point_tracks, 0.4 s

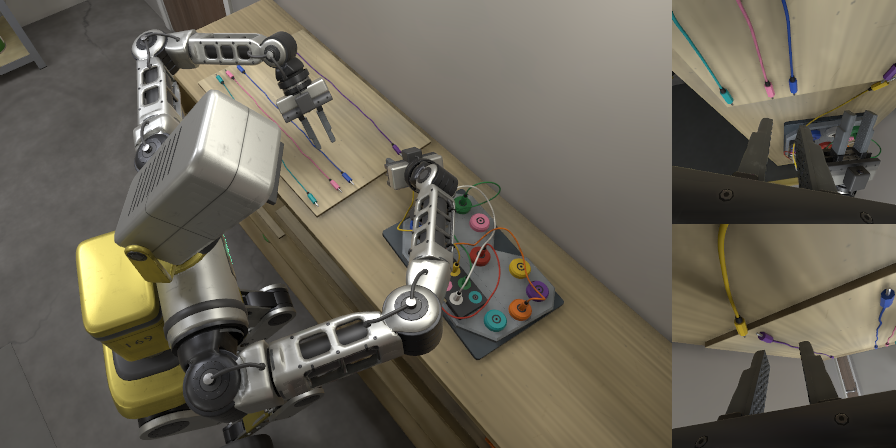R 141 -142 1095, -23 -33 92, -96 26 -14, 30. L -26 -184 1066, 43 82 38, 89 -44 -7, 24. Base. Camera 928, -1 -51 -86
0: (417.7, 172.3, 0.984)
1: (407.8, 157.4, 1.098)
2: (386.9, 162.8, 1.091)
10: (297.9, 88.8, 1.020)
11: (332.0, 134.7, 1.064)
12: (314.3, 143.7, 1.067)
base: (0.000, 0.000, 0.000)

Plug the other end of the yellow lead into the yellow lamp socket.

0: (418.3, 172.3, 0.987)
1: (407.4, 157.8, 1.101)
2: (389.4, 162.1, 1.095)
10: (298.0, 88.8, 1.020)
11: (332.1, 134.6, 1.064)
12: (314.4, 143.6, 1.067)
